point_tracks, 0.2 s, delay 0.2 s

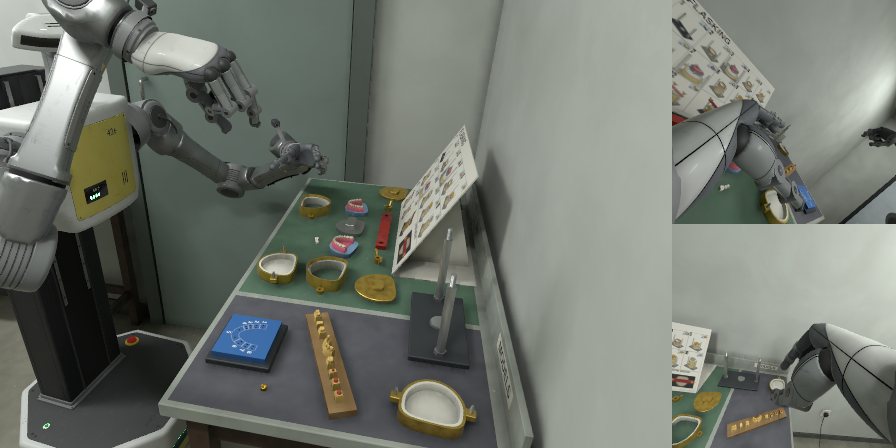R -137 -147 651, 37 69 62, 87 -3 -49, 20, tips 14 25 134, 16 75 136, 7 47 80, -11 43 72. L -103 -156 1175, -24 44 -86, -96 1 27, 104, tips 9 10 133, 25 -112 135, 7 -113 135, -11 -113 131. Camera 587, 4 -89 -45
0: (189.4, 39.1, 0.576)
1: (226.9, 120.7, 0.660)
2: (248.8, 116.8, 0.641)
3: (0.014, 0.025, 0.134)
4: (0.016, 0.075, 0.136)
5: (0.007, 0.047, 0.080)
6: (-0.011, 0.043, 0.072)
10: (308.3, 147.6, 1.278)
11: (272.2, 163.0, 1.192)
12: (317.7, 160.7, 1.158)
13: (0.009, 0.010, 0.133)
14: (0.025, -0.112, 0.135)
15: (0.007, -0.113, 0.135)
16: (-0.011, -0.113, 0.131)

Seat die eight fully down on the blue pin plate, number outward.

0: (254.6, 49.7, 0.664)
1: (244.5, 132.2, 0.711)
2: (268.0, 134.1, 0.705)
3: (0.015, 0.027, 0.134)
4: (0.016, 0.074, 0.135)
10: (308.4, 147.6, 1.278)
11: (272.2, 163.0, 1.192)
12: (317.7, 160.7, 1.158)
